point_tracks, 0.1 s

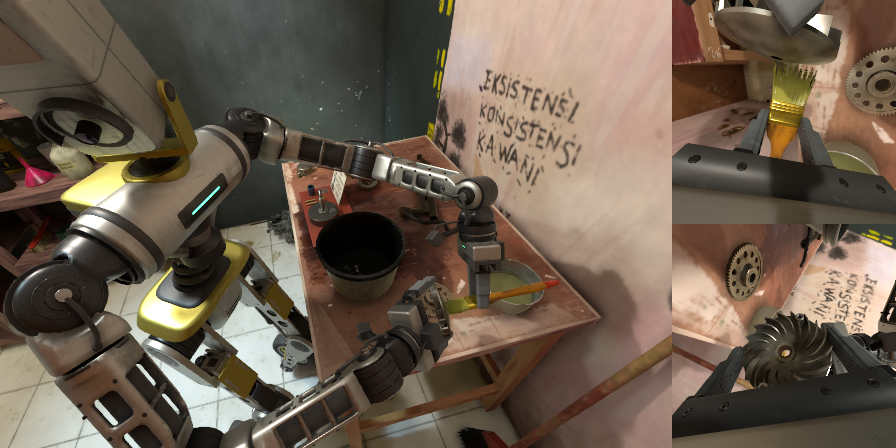R 202 167 602, 67 -29 69, -32 -94 -9, 106. L 287 146 609, 12 98 18, 13 -20 97, 40. Base. Camera 1474, -9 -72 -69
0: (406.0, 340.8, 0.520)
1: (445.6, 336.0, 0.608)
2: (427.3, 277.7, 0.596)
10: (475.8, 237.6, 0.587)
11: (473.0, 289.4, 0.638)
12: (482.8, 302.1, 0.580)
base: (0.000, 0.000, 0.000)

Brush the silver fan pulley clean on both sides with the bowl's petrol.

0: (406.3, 340.8, 0.519)
1: (445.6, 333.7, 0.606)
2: (428.6, 280.0, 0.595)
10: (480.0, 241.1, 0.561)
11: (477.4, 295.8, 0.608)
12: (486.2, 307.4, 0.559)
